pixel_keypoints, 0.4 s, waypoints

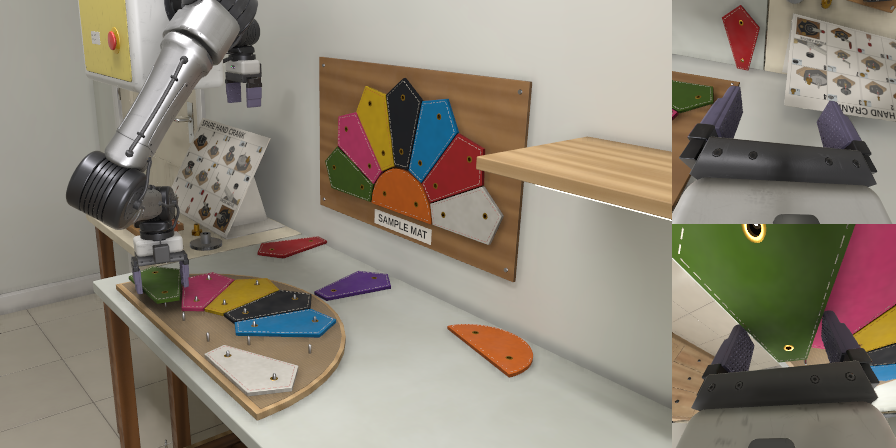R -371 125 1507, 3 97 25, 92 -12 36, 85. L -240 -323 1846, 0 95 31, -59 -25 77, 94. Base. Camera 639, 0 -95 -31

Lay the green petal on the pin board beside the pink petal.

R321506501304593502348583499 L406244500
